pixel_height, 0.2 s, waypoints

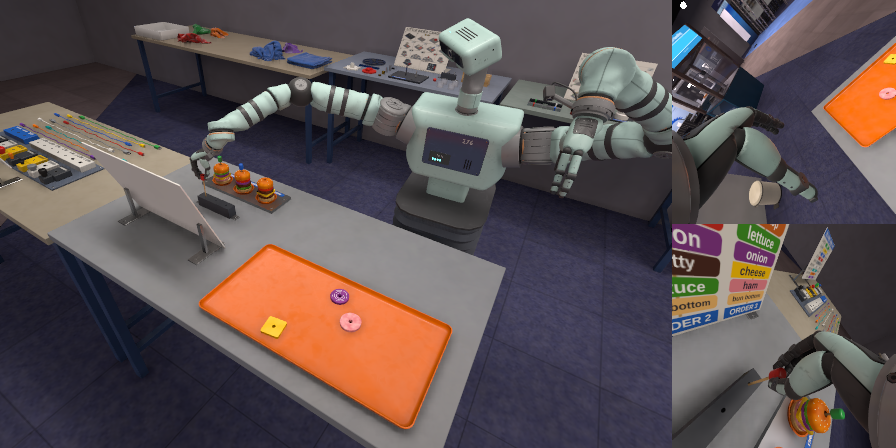R -434 662 1117, 0 100 0, -93 0 36, 9, tips 12 27 104, 18 49 106, 3 48 104. L 438 341 614, 0 100 0, 45 0 89, 81, tips 13 10 103, 18 -89 104, 3 -90 105. Base. Camera 782, 2 61 80, 100 -4 0

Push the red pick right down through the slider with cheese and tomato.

R200169143500501500491t502512496i499490496m500498499 L557177441500500500500 B500500500
